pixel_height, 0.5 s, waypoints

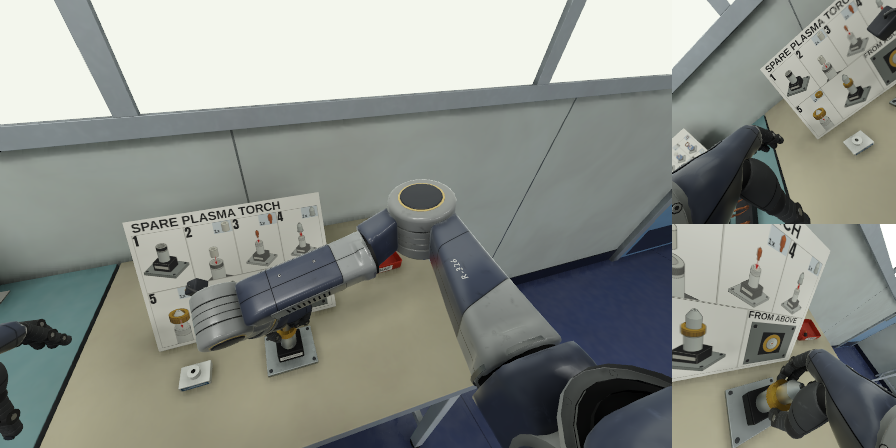R -103 511 298, -1 100 0, 49 0 87, 35, tips 15 21 124, 24 72 125, 6 72 125, -10 42 56, -22 42 51. L -414 403 156, 0 100 0, 27 0 -96, 96, tips 15 12 123, 21 -106 124, 4 -106 125, -13 -107 122, -28 -104 102. Base. Camera 615, 0 63 78, 100 0 0

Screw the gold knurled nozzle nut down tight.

R285325104499536499485t501516496i498491498m500493498r500500500l500500500 L037378212500500500500 B500500500
